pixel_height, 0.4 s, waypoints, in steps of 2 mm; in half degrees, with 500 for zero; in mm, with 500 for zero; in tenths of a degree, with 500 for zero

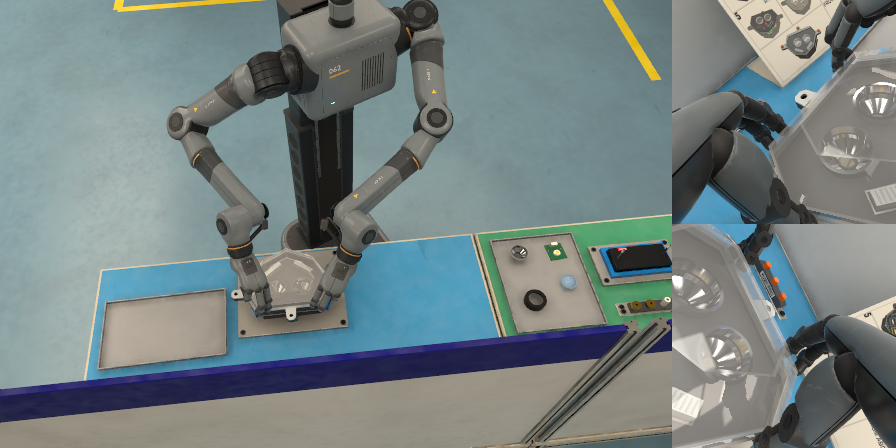R -245 1363 707, -18 97 -16, 54 -4 -84, 76, tips 15 1 123, 28 99 125, 6 87 125, -14 42 57. L -61 1365 723, -23 97 11, 35 -2 94, 80, tips 16 4 123, 28 -96 125, 6 -89 125, -14 -43 57. Base. Camera 2322, -2 82 57, 100 2 0

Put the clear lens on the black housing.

R254296478500499501510t501493500i500502500m500509500r500499502 L323290478500500500510t501506500i501494500m500492500r500501502 B500500499
